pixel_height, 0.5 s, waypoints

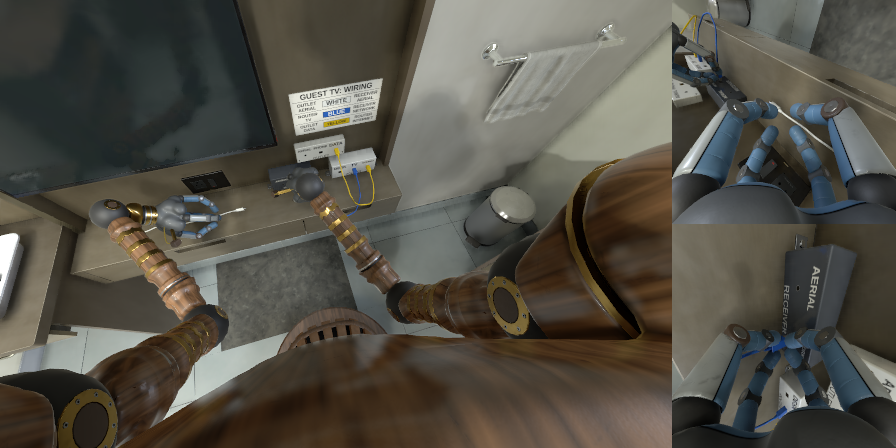R -127 817 590, -19 78 60, 49 -45 74, 15, tips 0 -20 177, 15 0 175, 0 15 175, -22 1 178. L -445 802 433, 62 71 35, -8 50 -86, 32, tips 0 26 179, 25 0 178, 0 -26 179, -26 0 179. Base. Camera 870, 0 89 45, 100 0 0

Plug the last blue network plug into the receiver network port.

R303182052501498499496t500504498i500500500m500500500r506495497 L212216068500500500501t500500500i501500500m500500500r500500500 B500500500
